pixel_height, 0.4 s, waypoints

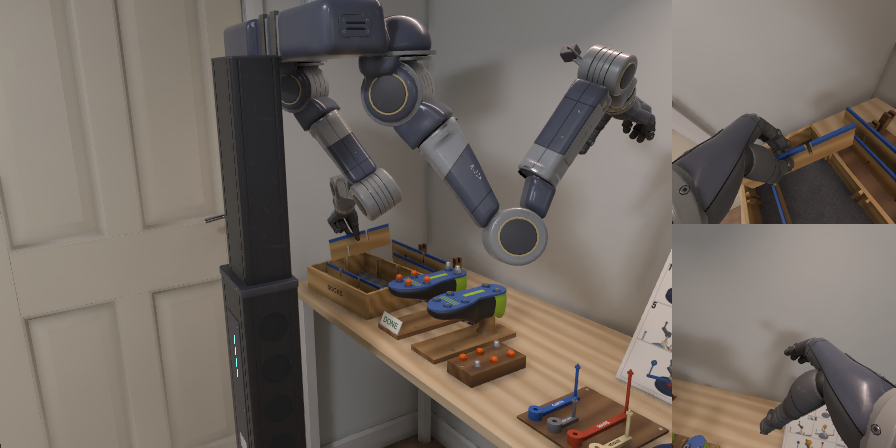R 520 150 1112, -2 81 59, 90 -23 36, 96, tips 15 -12 123, 21 106 124, 4 106 125, -13 107 122, -28 104 102. L 41 494 1678, 34 92 18, 47 0 -88, 0, tips 15 -38 124, 23 -54 126, 7 -54 125, -10 -42 56, -22 -42 51. Base. Camera 664, -1 26 97, 100 4 0

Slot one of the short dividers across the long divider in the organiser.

R606138514500500500500 L347240157500487500499t502488496i498507498m499505498r500500500l500500500 B500500500
